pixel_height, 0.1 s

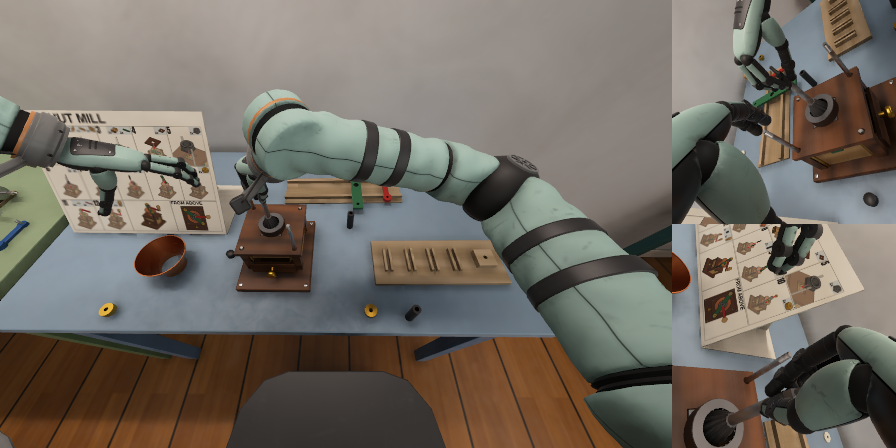R -141 308 294, -5 100 7, -72 -8 69, 1, tips 14 36 104, 18 49 105, 3 50 105. L -298 272 254, 0 100 0, -86 0 -51, 81, tips 13 27 93, 17 -105 94, 3 -106 95. Base. Head 0 43. Camera 513, 0 80 60, 100 0 0

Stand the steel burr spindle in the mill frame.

R261197202500500500499t499510496i500496499m500495498 L155198241t500500500m500500500 B500500500
